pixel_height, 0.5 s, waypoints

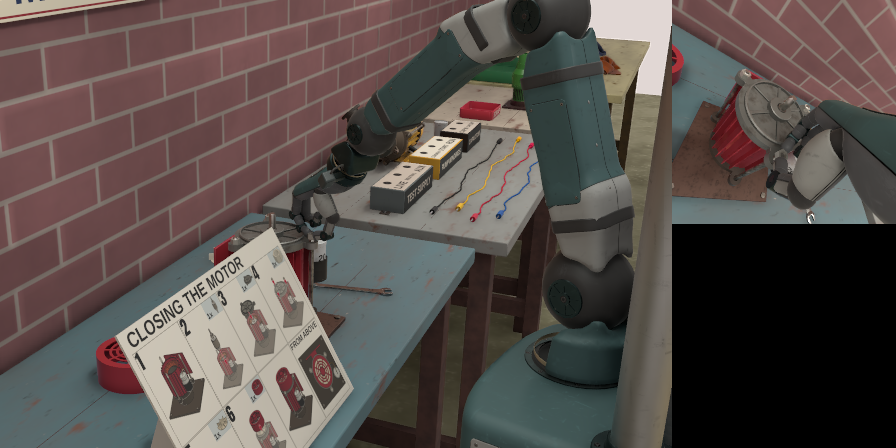R -26 532 1387, 0 100 0, -68 0 73, 3, tips 18 34 106, 18 58 108, 7 45 77. Base. Camera 720, 1 34 94, 100 -2 0

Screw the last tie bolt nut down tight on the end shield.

R312239187500500500503t489498500i510502500m500500500 B500500500
